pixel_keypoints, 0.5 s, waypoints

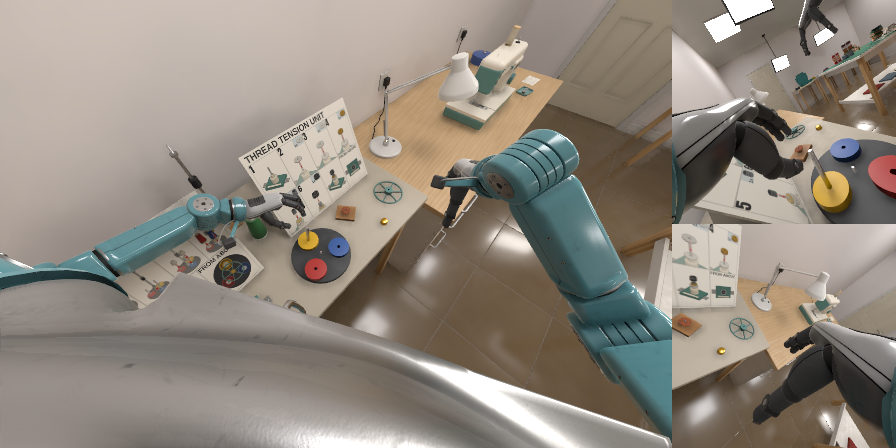R 247 -51 493, 0 54 84, 30 -81 51, 96, tips 15 -12 123, 21 106 124, 4 106 125. L -120 -16 642, 55 38 74, -70 69 17, 42, tips 15 -18 124, 24 -75 126, 7 -75 126. Base. Head 17 58. Camera 1532, 0 -54 -84

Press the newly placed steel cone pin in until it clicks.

R639400501 L431458489453498494467479503t500500500i500500500m500499500 B500500500
